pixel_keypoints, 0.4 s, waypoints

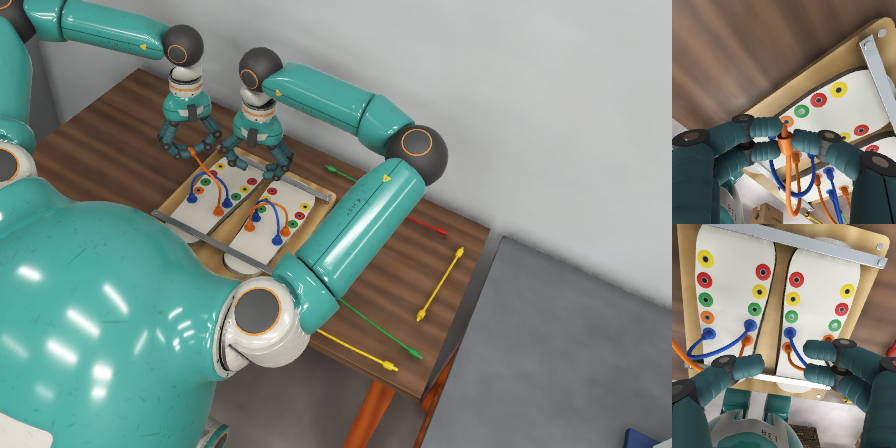R -155 -101 1144, -14 65 75, 97 23 -2, 32, tips 0 -25 129, 12 23 130, -12 24 130. L -295 -142 1202, -11 74 67, 89 -22 39, 6, tips 0 14 130, 12 -9 130, -12 -9 130. Base. Camera 1752, 15 -63 -76

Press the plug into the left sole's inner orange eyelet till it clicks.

R422350500408416500430425500t500500500i500500500m500500500 L366333538376413522366414528t500494496i500505498m500505498 B500500500
